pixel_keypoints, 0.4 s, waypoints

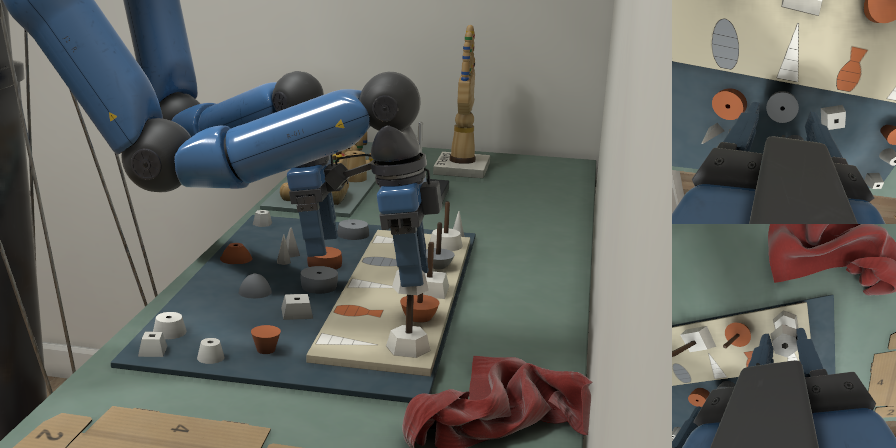R 101 60 1348, 15 95 28, -22 31 -92, 36. L -21 24 1589, 15 95 28, -22 31 -92, 68. Base. Camera 1382, 1 -95 -32

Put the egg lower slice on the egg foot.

R564450503579571501573591505 L473441507 B500500500
